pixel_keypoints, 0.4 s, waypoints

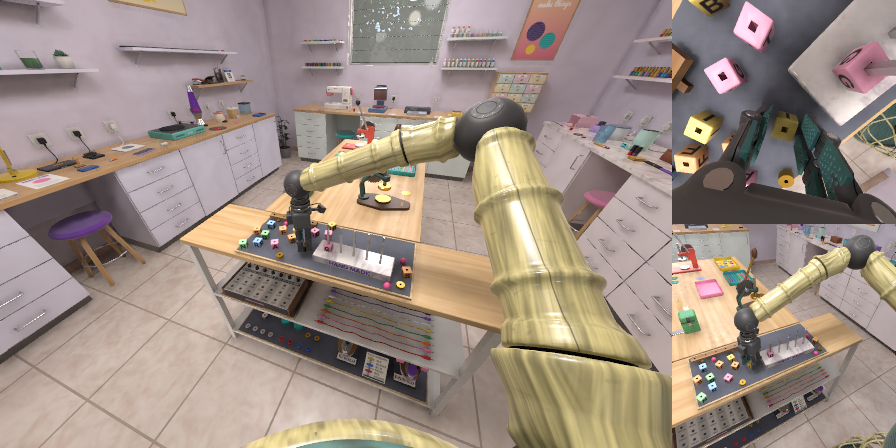R -114 67 817, 1 81 58, 13 58 -81, 40. Base. Head -12 36. Camera 578, 0 -81 -59

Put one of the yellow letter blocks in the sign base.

R465485500468523481468528521
